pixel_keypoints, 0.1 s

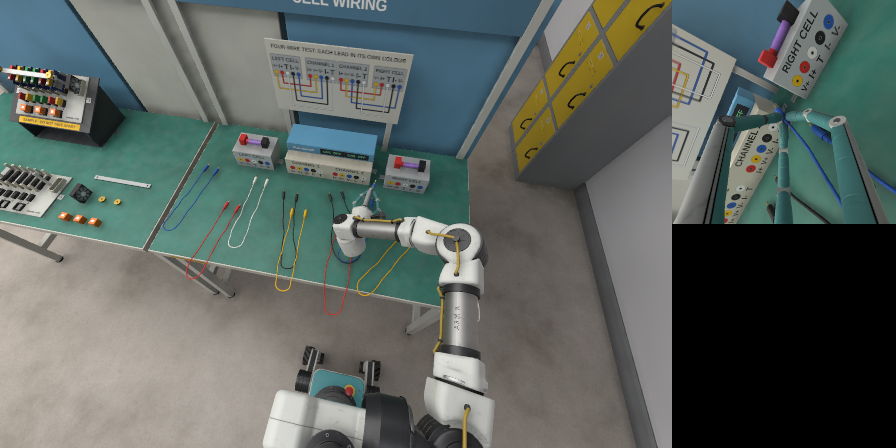R 142 -131 1123, 31 -65 69, -9 70 71, 7, tips 0 -9 199, 9 5 199, -9 4 199. Base. Camera 987, 0 -48 -88

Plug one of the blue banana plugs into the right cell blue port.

R539480493545449499545454491t500500500i498500500m502500500 B500500500
